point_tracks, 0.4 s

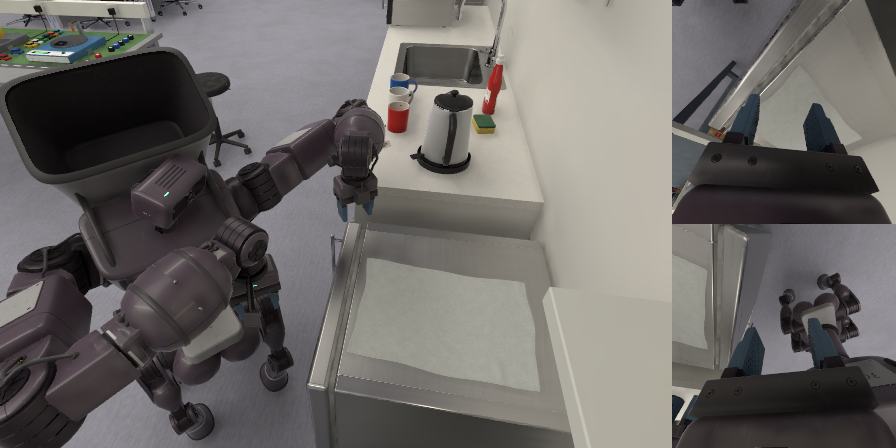R -155 156 794, 1 73 68, -93 27 -27, 55. L 48 -34 1013, 2 73 68, 93 -27 26, 56. Camera 1706, -2 -73 -68
0: (246.2, 261.6, 0.712)
1: (274.7, 296.1, 0.804)
2: (237.3, 308.4, 0.784)
10: (354.6, 170.3, 0.932)
11: (367.8, 205.6, 1.023)
12: (340.2, 213.5, 1.004)

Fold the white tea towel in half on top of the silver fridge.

0: (299.7, 276.0, 0.745)
1: (319.1, 311.6, 0.829)
2: (289.8, 315.9, 0.823)
10: (365.1, 189.7, 0.971)
11: (375.0, 224.5, 1.055)
12: (352.6, 227.3, 1.050)
